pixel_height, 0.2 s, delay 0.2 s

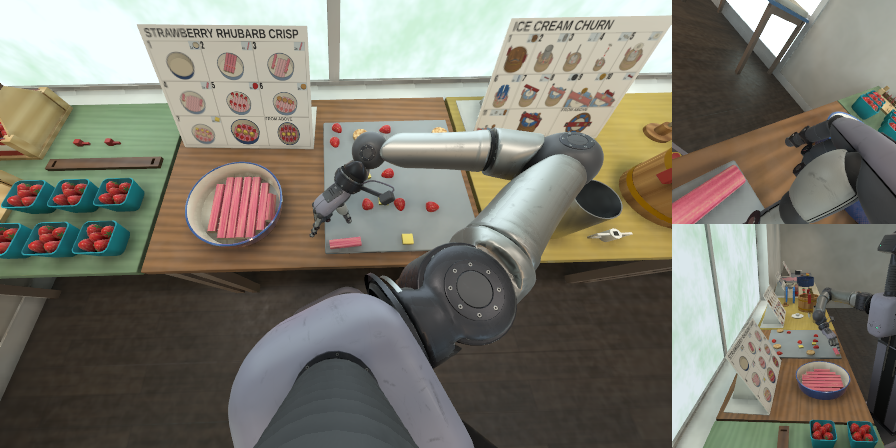R -14 503 205, 2 97 -26, -91 -8 -40, 59, tips 12 -10 103, 13 87 104, 5 36 62, -8 34 55. Base. Head -26 67. Camera 580, 0 92 39, 100 0 0

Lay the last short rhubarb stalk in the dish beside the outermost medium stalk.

R344237057494530490501t500500500i500502500m500500499r500500500 B500500500 E500499
